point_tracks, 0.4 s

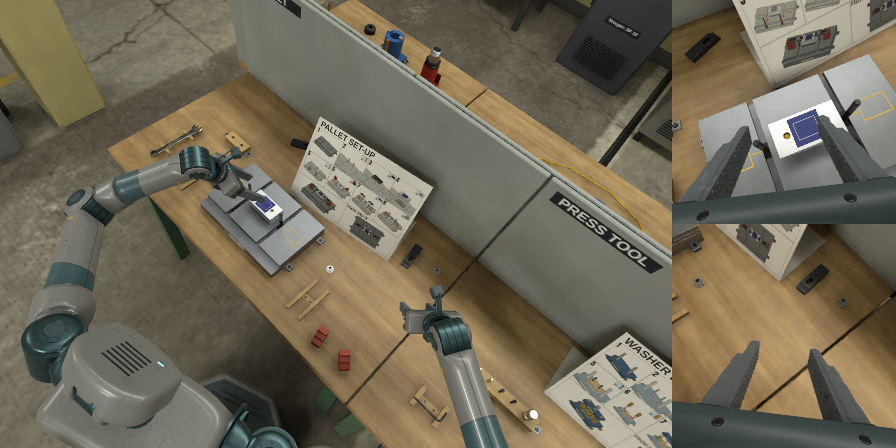R 215 225 1122, -9 -4 100, 99 5 9, 60. L -255 -113 1299, 40 17 90, 52 77 -38, 82. Base. Camera 1239, 10 -50 -86
0: (428.6, 318.6, 1.002)
1: (400.2, 306.2, 1.118)
2: (429.2, 307.1, 1.126)
10: (229.0, 176.3, 1.191)
11: (260.6, 199.0, 1.280)
12: (246.2, 175.0, 1.318)
base: (0.000, 0.000, 0.000)

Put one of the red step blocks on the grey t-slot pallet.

0: (428.8, 318.6, 1.003)
1: (400.4, 306.3, 1.119)
2: (429.4, 307.2, 1.126)
10: (243.9, 202.4, 1.155)
11: (271.7, 232.0, 1.230)
12: (266.6, 203.3, 1.278)
